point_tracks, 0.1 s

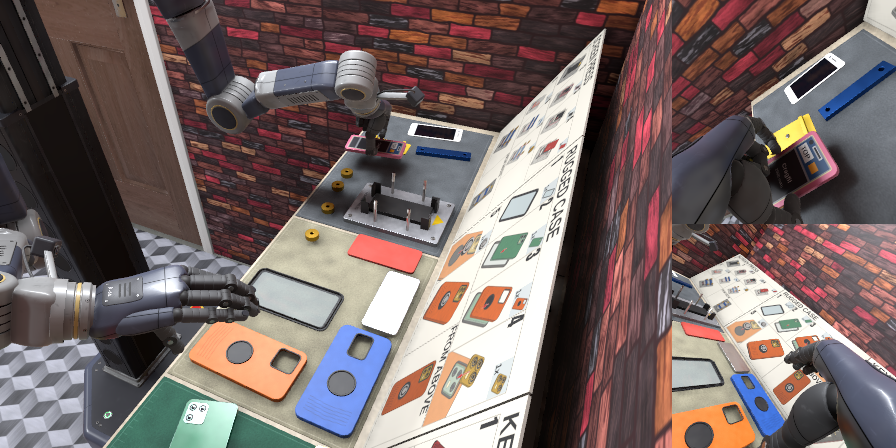R -153 118 621, 54 52 66, 79 -58 -18, 96, tips 15 -12 123, 21 106 124, 4 106 125, -13 107 122, -28 104 102. L 90 -167 1084, 3 75 66, -31 63 -71, 33, tips 15 -14 111, 16 -79 111, 6 -45 65, -10 -42 58, -21 -41 53. Base. Camera 635, -3 -75 -66
0: (131.4, 274.5, 0.542)
1: (175.3, 344.7, 0.632)
2: (246.0, 292.9, 0.611)
3: (0.015, -0.012, 0.123)
4: (0.021, 0.106, 0.124)
5: (0.004, 0.106, 0.125)
6: (-0.013, 0.107, 0.122)
7: (-0.028, 0.104, 0.102)
10: (378.5, 93.3, 1.005)
11: (373.9, 151.6, 1.065)
12: (380.1, 138.7, 1.103)
13: (0.015, -0.014, 0.111)
14: (0.016, -0.079, 0.111)
15: (0.006, -0.045, 0.065)
16: (-0.010, -0.042, 0.058)
17: (-0.021, -0.041, 0.053)
base: (0.000, 0.000, 0.000)

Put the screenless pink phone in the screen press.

0: (131.5, 274.7, 0.542)
1: (175.4, 344.8, 0.632)
2: (246.0, 293.0, 0.611)
10: (378.6, 92.4, 1.003)
11: (374.9, 148.9, 1.068)
12: (379.3, 139.8, 1.095)
13: (0.016, -0.028, 0.107)
14: (0.017, -0.066, 0.107)
16: (-0.010, -0.043, 0.056)
17: (-0.022, -0.041, 0.052)
